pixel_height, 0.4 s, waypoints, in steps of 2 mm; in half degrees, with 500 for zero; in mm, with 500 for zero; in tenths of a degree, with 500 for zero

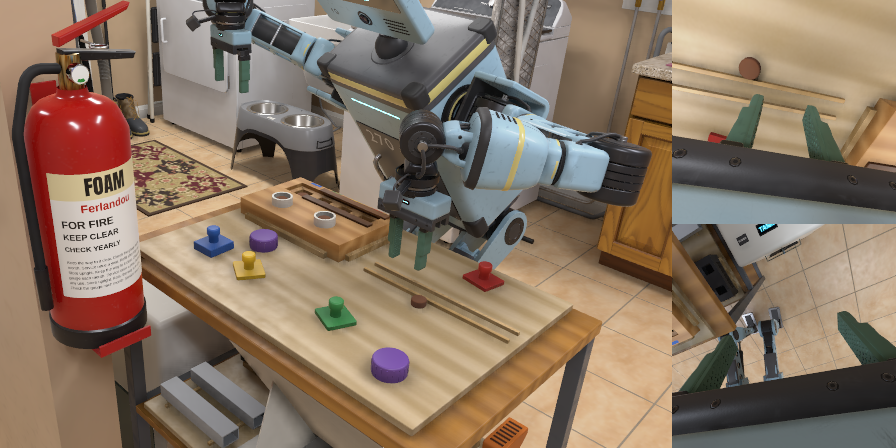R -222 399 1556, 0 100 0, -58 0 81, 110. L 146 535 997, -1 100 1, -72 -2 70, 44. Base. Camera 1415, 2 44 90, 100 -5 0

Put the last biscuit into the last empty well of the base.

R230080508500500500500 L421276434499500499500 B500500500
